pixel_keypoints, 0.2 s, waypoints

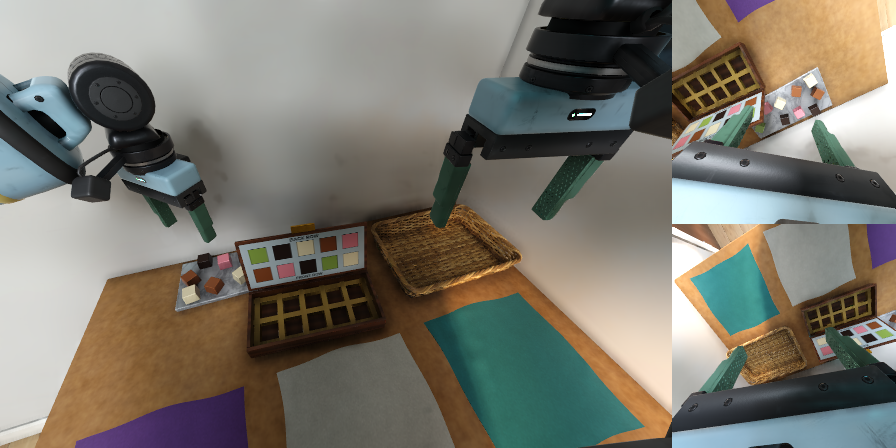R 170 -15 261, 0 73 68, -100 7 -7, 110. L -254 4 418, 0 74 68, -92 -28 29, 82. Base. Head -6 43. Camera 524, 0 -73 -68

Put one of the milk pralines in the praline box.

R728290500712472500598483500 L314415539333491538366519526 B500500500 E499500
